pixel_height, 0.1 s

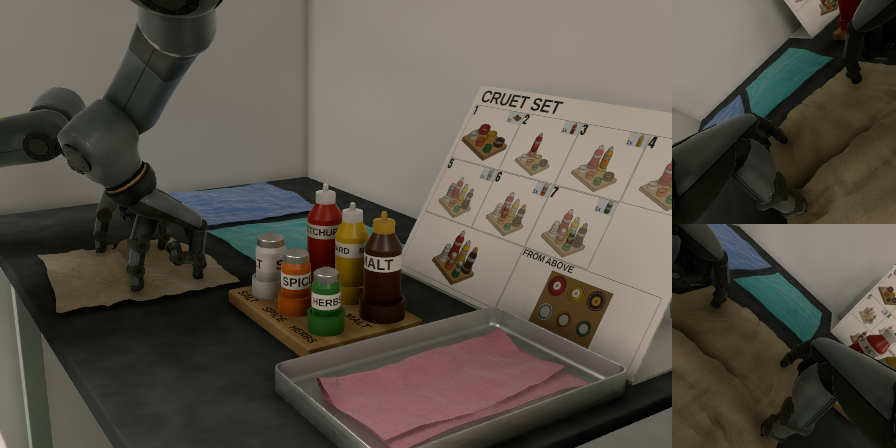R -223 368 1000, -5 100 -4, 81 6 58, 52, tips 17 0 123, 28 93 125, 6 44 75, -13 40 67. L -317 371 1163, -6 100 -2, -88 -6 -47, 52, tips 16 0 124, 28 -92 125, 6 -44 75, -13 -40 67. Base. Camera 390, 0 28 96, 100 -1 0

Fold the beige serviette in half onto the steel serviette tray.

R168273025501500499501t500500500i500501500m500500500r500500499 L133241016500500500501t500500500i500499501m500500500r500500499 B500500500
